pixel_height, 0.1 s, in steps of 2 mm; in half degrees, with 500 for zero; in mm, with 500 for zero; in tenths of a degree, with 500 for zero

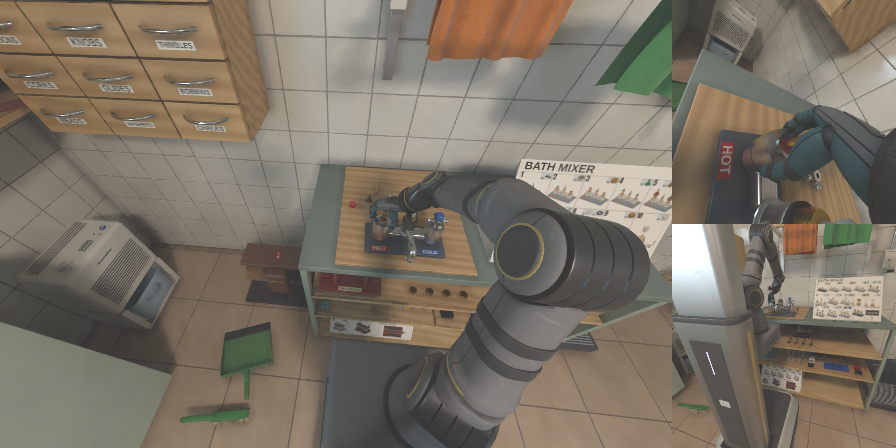R 136 552 458, 0 100 0, -74 0 68, 45, tips 12 10 105, 17 69 105, 4 68 105. Base. Camera 1405, 0 77 63, 100 0 0

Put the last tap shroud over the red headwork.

R382222427500500500486t500507500i500496500m500497500 B500500500
